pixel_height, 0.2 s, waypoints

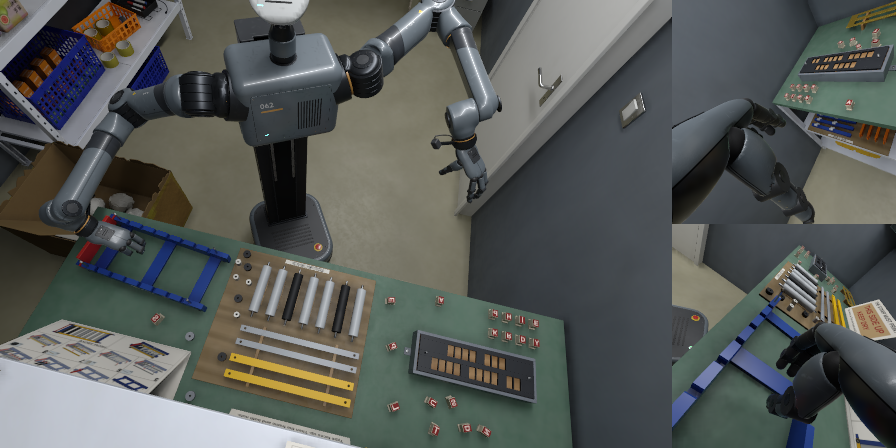R -553 1070 406, 4 100 1, 96 -3 -29, 35, tips 17 21 123, 26 72 125, 6 72 124, -13 40 66. L 452 854 556, 0 100 0, -69 0 72, 96, tips 17 13 122, 29 -106 123, 6 -107 125, -18 -107 121. Base. Camera 1178, 8 90 43, 100 -9 0

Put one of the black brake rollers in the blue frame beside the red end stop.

R148248108499499499499t500500500i500500500m500499500r500500500 L457183324500500500500 B500500500
